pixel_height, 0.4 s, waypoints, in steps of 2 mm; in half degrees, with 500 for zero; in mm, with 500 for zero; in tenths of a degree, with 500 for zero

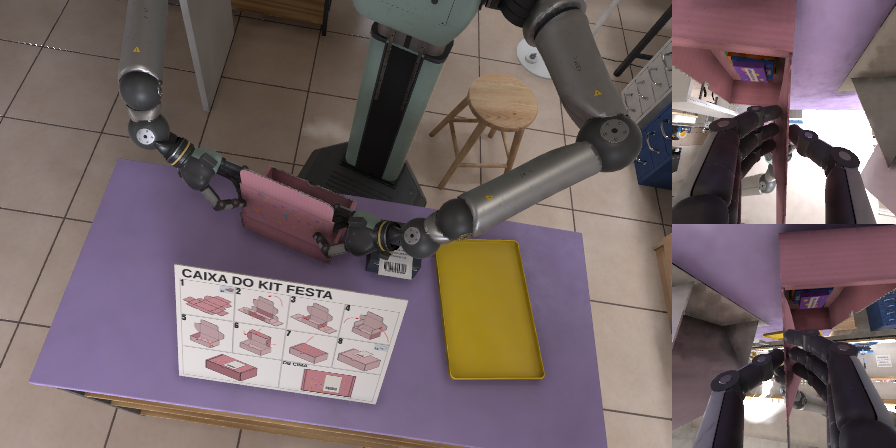R -108 924 510, 76 57 -30, 36 1 93, 4, tips 0 -8 141, 23 9 144, 0 13 145, -23 16 146. L 62 927 441, -76 58 29, -36 0 -93, 7, tips 0 11 141, 23 -11 144, 0 -13 145, -23 -16 145. Base. Camera 1899, 9 89 44, 99 -10 0

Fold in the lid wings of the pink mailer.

R230189492500500500531t500480503i500516502m500513501r500512500 L335233491500500500532t500521503i500485502m500486501r500484501 B500500500
